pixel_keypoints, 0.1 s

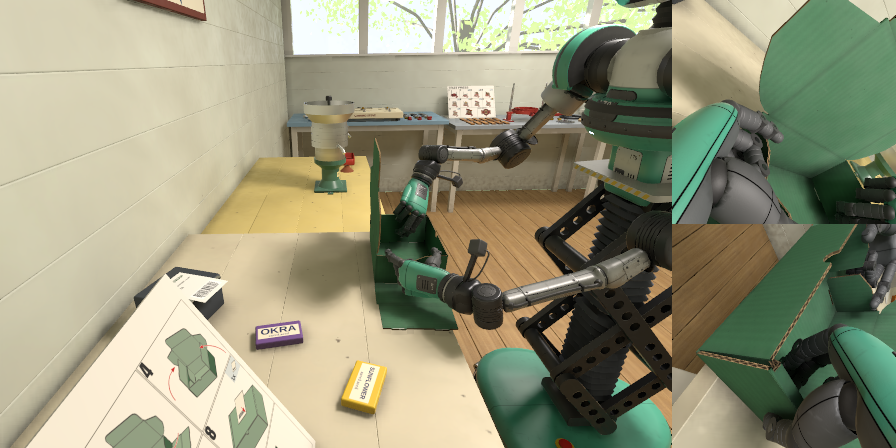R 178 12 1049, -50 71 50, -4 56 -83, 20, tips 15 28 123, 23 66 124, 6 62 123, -10 41 60, -22 41 54. L 164 65 843, 2 -34 94, 100 -1 -3, 61, tips 19 7 123, 16 -95 126, 6 -43 74, -10 -40 67, -22 -39 60. Base. Camera 470, -1 -92 -40

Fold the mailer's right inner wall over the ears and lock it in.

R589458499562504491562509507t502522494i499496499m499492498r500500500l500500500 L582586506590547505556548505t490500499i497503500m500500500r500500500l501500500 B500500500
